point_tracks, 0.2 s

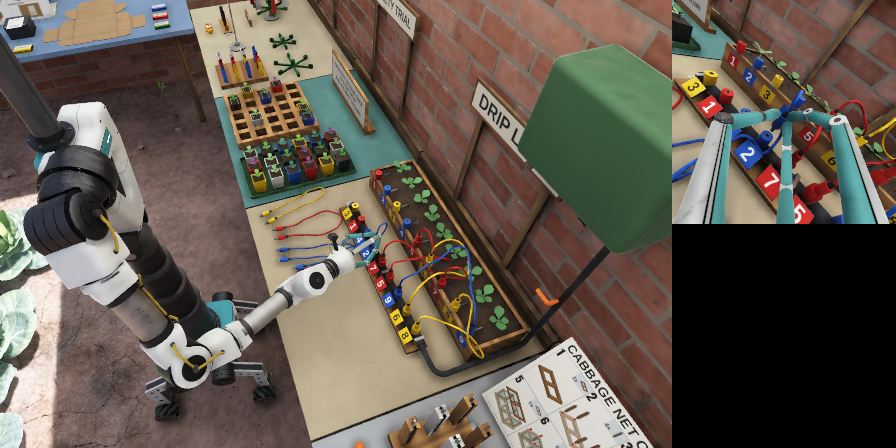R 126 40 1295, 67 -41 62, 73 51 -46, 8, tips 0 -13 199, 6 7 198, -5 8 197. Base. Camera 1156, -1 -62 -79
0: (350.3, 253.2, 1.220)
1: (371.8, 233.5, 1.301)
2: (378.7, 238.2, 1.288)
3: (0.000, -0.013, 0.199)
4: (0.006, 0.007, 0.198)
5: (-0.005, 0.008, 0.197)
base: (0.000, 0.000, 0.000)

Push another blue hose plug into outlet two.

0: (350.3, 253.9, 1.224)
1: (372.0, 234.3, 1.304)
2: (378.4, 238.5, 1.292)
3: (0.000, 0.007, 0.191)
4: (-0.011, -0.006, 0.189)
5: (0.009, -0.005, 0.189)
